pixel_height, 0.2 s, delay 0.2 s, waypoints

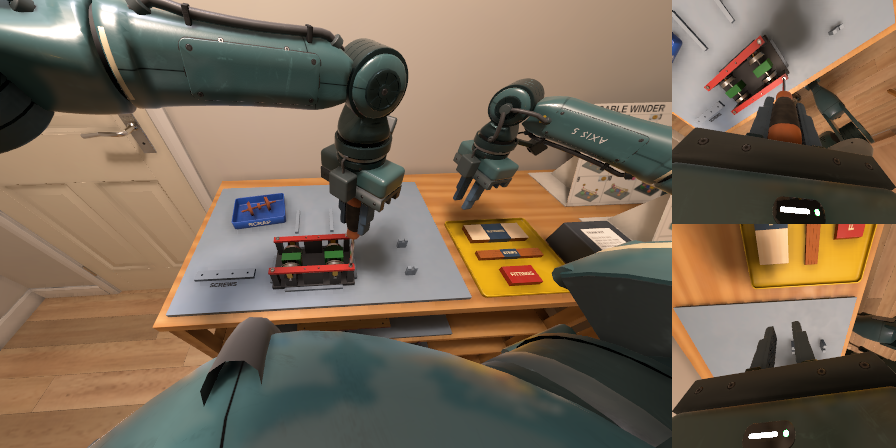R 297 342 397, 1 100 0, 23 0 -97, 23. L 32 275 264, -1 100 0, 72 1 -70, 29. Base. Head -18 47. Camera 499, 0 73 68, 100 0 0

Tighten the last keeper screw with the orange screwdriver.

R462199157 L353221221498607499471 B499500500 E501500
